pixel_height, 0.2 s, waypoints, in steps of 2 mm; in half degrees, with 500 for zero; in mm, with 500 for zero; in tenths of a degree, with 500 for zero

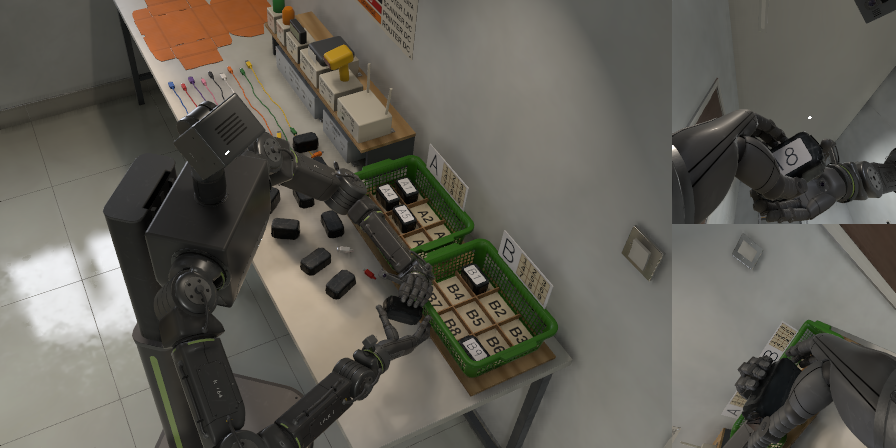R 166 1304 952, 10 -4 99, 96 27 -9, 81, tips 13 -18 100, 18 93 103, 3 92 104, -11 92 101, -23 86 87. L 163 1307 977, -37 -3 -93, -25 97 7, 43, tips 14 -10 105, 18 -66 106, 3 -66 105, -11 -65 102, -23 -65 92. Base. Camera 2370, 1 73 68, 100 -1 0

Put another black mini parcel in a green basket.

R403318533499501498499t500500500i500503498m500503498r501504498l499507496 L404294533508489506485t500481497i500510499m500506499r500503500l500500500 B500500500
